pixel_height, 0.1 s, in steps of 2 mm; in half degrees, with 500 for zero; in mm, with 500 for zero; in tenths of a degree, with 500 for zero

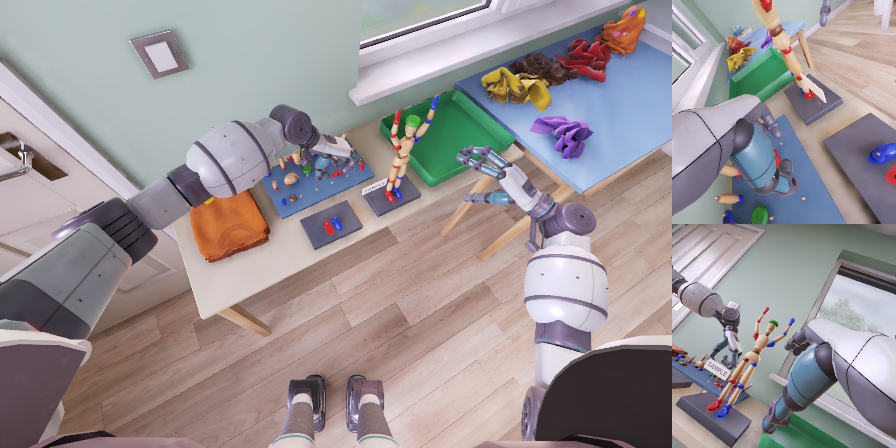R 357 603 466, -66 50 56, -38 -86 33, 119, tips 21 -14 152, 30 130 154, 6 130 154. L -1 709 565, 0 100 -3, -91 -2 -41, 26, tips 24 -26 134, 25 -90 135, 9 -54 93. Base. Camera 1505, 0 88 47, 100 0 0

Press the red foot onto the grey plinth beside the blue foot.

R466177451t500500500i500500500m500500500 L337165393503493500501t500500500i500499500m500500500 B500500500
